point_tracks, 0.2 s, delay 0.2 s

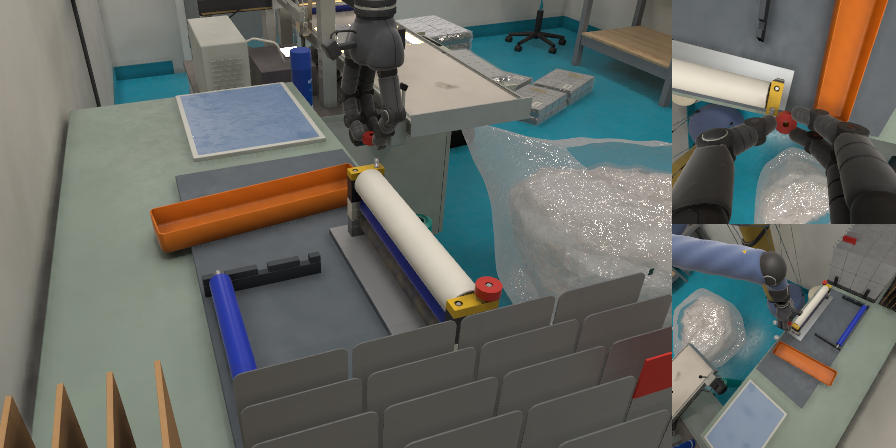R 58 -146 936, 2 85 53, -47 -46 75, 17, tips 0 -21 176, 15 19 178, -15 18 177. Base. Camera 1442, -2 -84 -54
0: (373.3, 53.8, 0.872)
1: (378.1, 134.1, 0.923)
2: (365.9, 126.0, 0.950)
3: (0.000, -0.021, 0.176)
4: (0.015, 0.019, 0.178)
5: (-0.015, 0.018, 0.177)
base: (0.000, 0.000, 0.000)

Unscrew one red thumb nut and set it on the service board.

0: (354.8, 65.0, 0.962)
1: (354.8, 136.4, 1.017)
2: (354.9, 131.1, 1.035)
3: (0.000, -0.010, 0.172)
4: (0.015, 0.011, 0.175)
5: (-0.015, 0.011, 0.175)
base: (0.000, 0.000, 0.001)
